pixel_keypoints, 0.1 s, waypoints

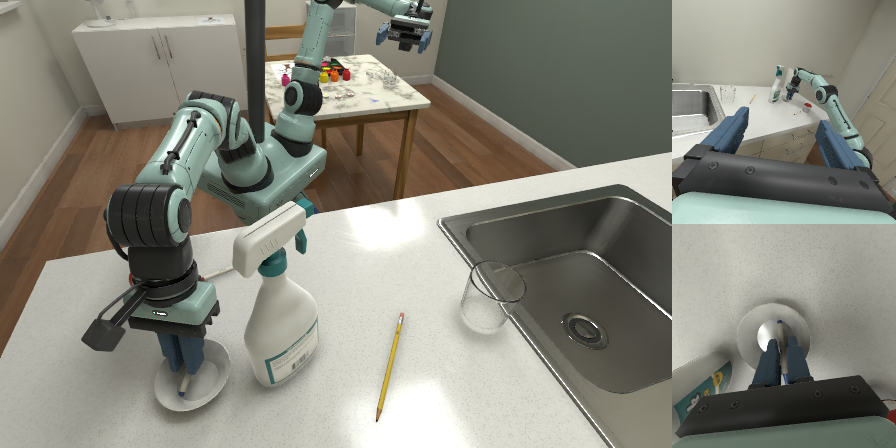R -207 187 466, -4 88 47, -99 -10 10, 15. L 156 -441 816, -36 66 -66, -93 -30 20, 94. Camera 487, 1 -75 -66

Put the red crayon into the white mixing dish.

R329576469358687472334680472 L573206500
